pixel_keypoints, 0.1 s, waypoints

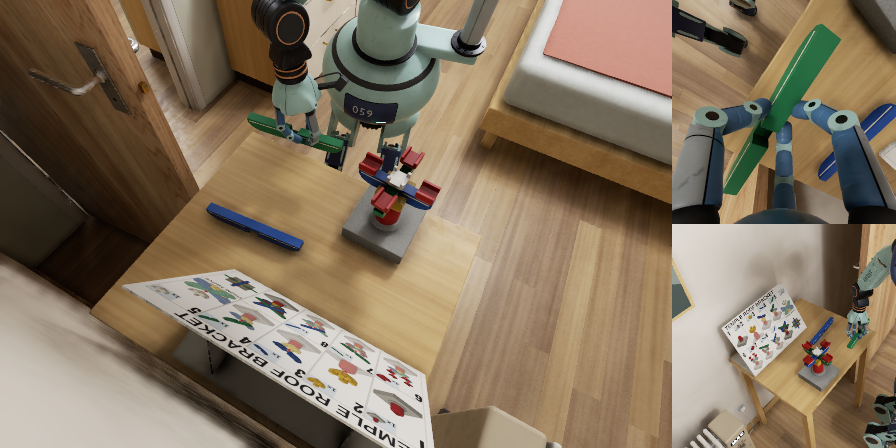R -67 -191 792, 9 54 84, -36 80 -48, 20, tips 0 -23 146, 14 8 147, -13 8 147. Camera 709, 5 -50 -87

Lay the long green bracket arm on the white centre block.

R473265443484337447479350454t500514494i495489496m503492497
